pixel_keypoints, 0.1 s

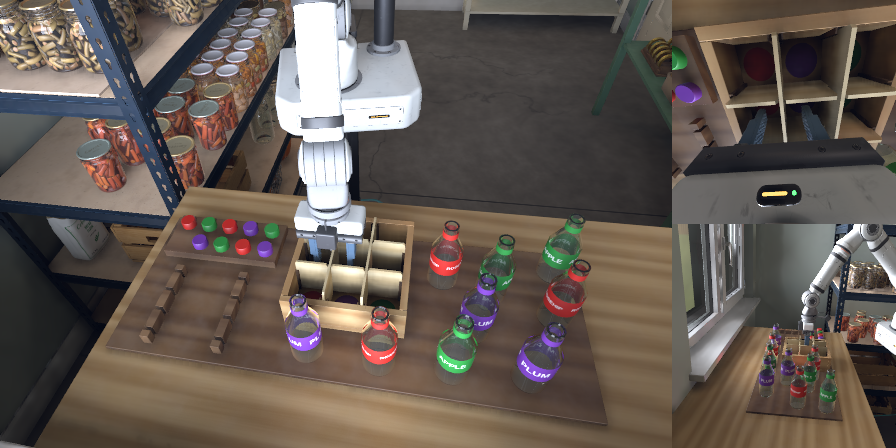R -3 62 805, 5 68 73, 98 9 -16, 50. Camera 702, -5 -68 -73

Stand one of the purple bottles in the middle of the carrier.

R493476494478544495516550495
